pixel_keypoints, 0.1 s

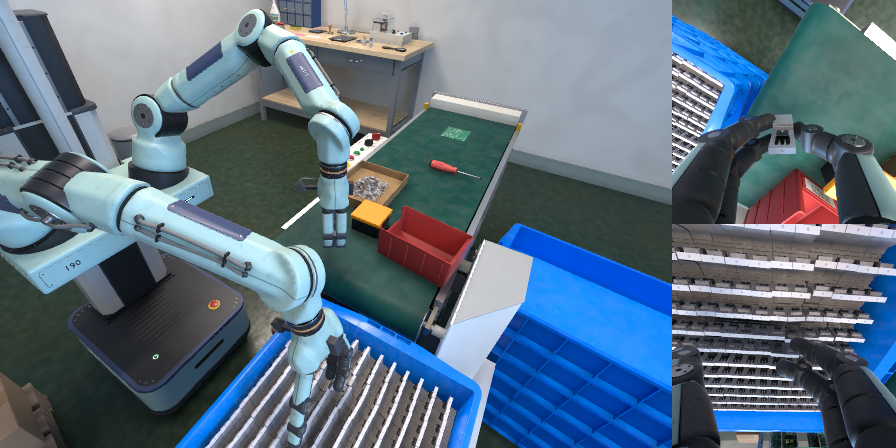R -9 304 617, 21 82 54, 51 -56 65, 101, tips 0 -115 163, 15 16 178, -15 0 171. L -9 29 807, -2 80 60, -8 -60 79, 17, tips 0 20 176, 15 -19 178, -15 -20 178. Camera 1381, 3 -77 -64

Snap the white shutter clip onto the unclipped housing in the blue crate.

R479676519475779508510695515t500499499i500501500m500500500 L496455500495512493496520508t500477490i500517494m500517494
